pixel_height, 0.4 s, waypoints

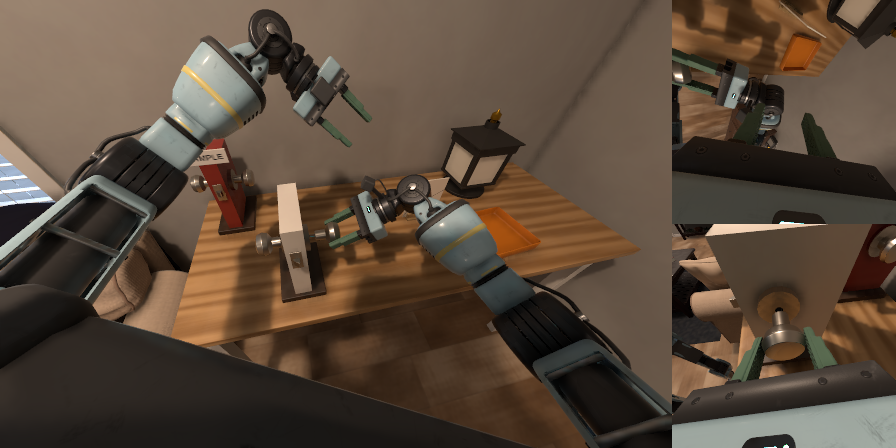R -8 407 369, -87 49 -10, -20 -16 97, 54. L 41 195 469, 75 65 -11, 63 -66 40, 52. Base. Camera 576, 0 71 70, 100 0 0

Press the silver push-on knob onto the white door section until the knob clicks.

R325233170500500500490 L355128382 B500500500
